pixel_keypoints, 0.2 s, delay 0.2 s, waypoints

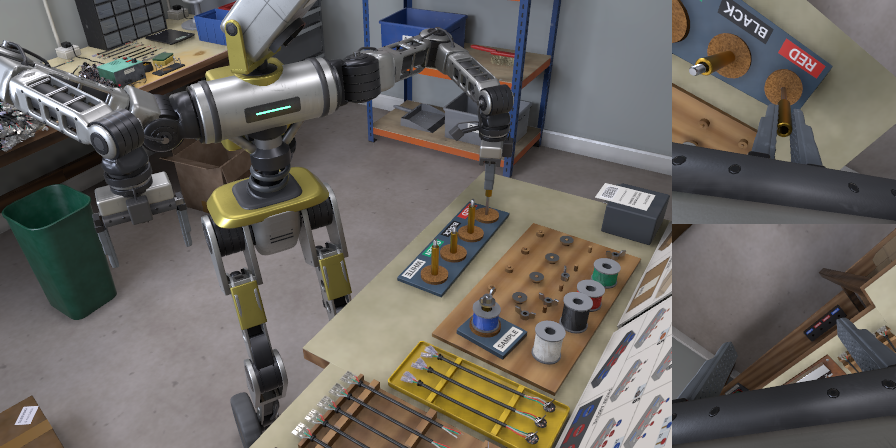R -307 40 1003, 7 82 56, 92 -28 29, 110. L 366 -100 1444, 7 82 57, 29 -56 78, 14. Base. Camera 868, -7 -82 -56

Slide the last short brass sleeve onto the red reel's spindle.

R297442501 L654399522650462517649467525 B500500500
